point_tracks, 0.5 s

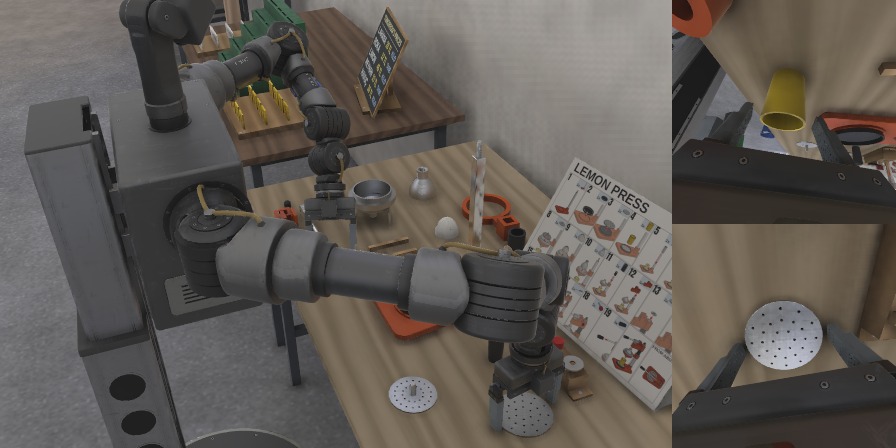R 326 319 1230, 7 84 55, 88 -31 36, 110. L -9 64 1562, 3 100 -4, 100 -3 -7, 80. Base. Camera 973, -6 -84 -54
0: (528.7, 356.6, 1.164)
1: (492.9, 422.7, 1.206)
2: (551.9, 392.7, 1.253)
10: (329.2, 197.6, 1.567)
11: (353.6, 251.3, 1.559)
12: (308.3, 252.7, 1.565)
base: (0.000, 0.000, 0.000)

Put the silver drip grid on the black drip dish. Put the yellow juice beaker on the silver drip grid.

0: (528.0, 358.1, 1.165)
1: (492.4, 424.0, 1.207)
2: (551.4, 394.0, 1.254)
10: (329.1, 203.5, 1.567)
11: (353.5, 257.2, 1.558)
12: (308.2, 258.6, 1.566)
